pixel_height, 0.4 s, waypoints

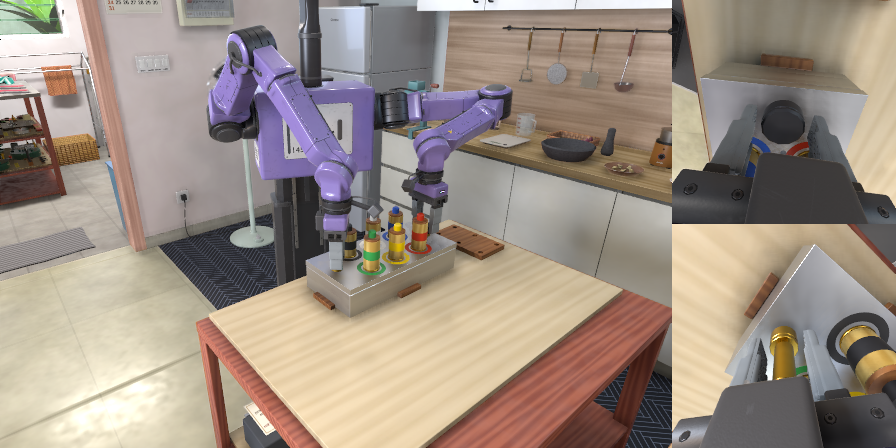R -1 515 926, 0 100 0, 10 0 100, 39. L 235 514 1110, 0 100 0, 55 0 -83, 53. Base. Camera 634, 0 42 91, 100 1 0

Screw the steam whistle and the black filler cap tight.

R336258119500385500500 L424223121500384500500 B500500500
